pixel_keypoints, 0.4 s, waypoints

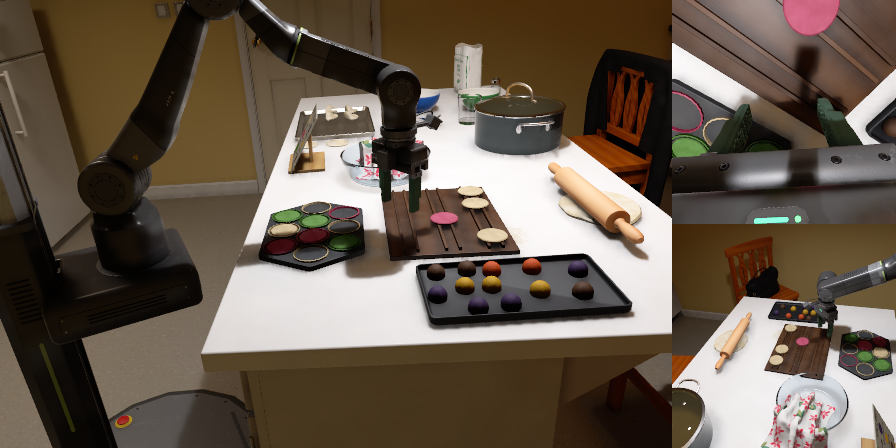R 128 -47 1079, 7 90 42, 62 29 -73, 68. Base. Camera 503, -7 -90 -42

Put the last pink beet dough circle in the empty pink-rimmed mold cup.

R603380528582460513624466541 B500500500
